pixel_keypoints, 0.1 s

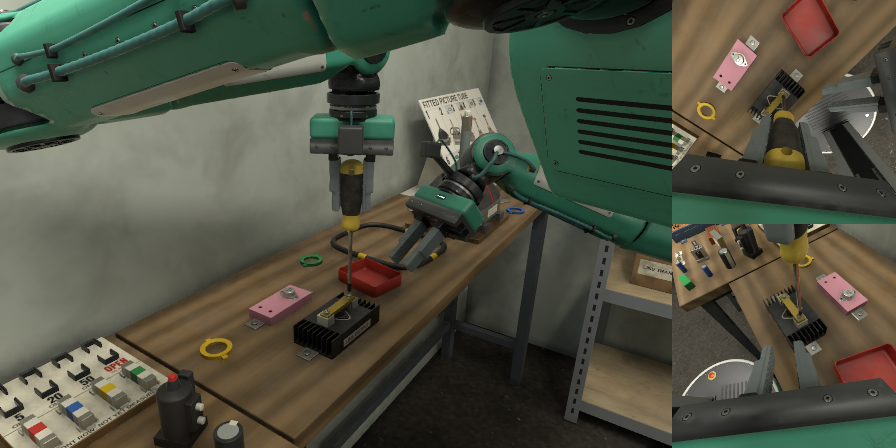R 105 52 743, -65 74 -16, -53 -29 80, 24. L 22 -31 694, -1 94 35, 100 4 -9, 31. Camera 414, 0 -94 -35

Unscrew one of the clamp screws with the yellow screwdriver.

R615464500 L517339500521468496508464503
